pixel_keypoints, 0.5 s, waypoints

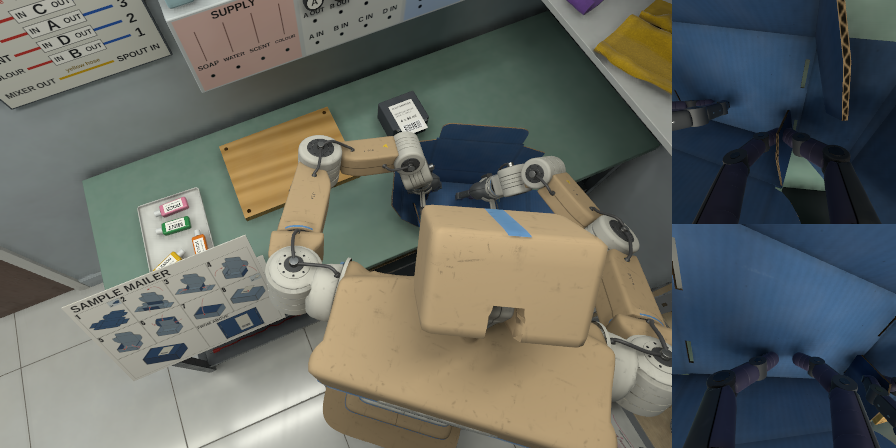R 381 -79 1258, -18 10 98, -98 9 -19, 15, tips 0 -14 144, 0 18 147. L 259 -96 1242, 31 10 95, -95 14 29, 0, tips 0 5 144, 0 -7 147. Base. Camera 1173, -4 -37 -93

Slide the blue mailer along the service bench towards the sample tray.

R650449504636459505621461503t500489504i500500500 L585440510586453509593451510t500478488i500548452 B500500500
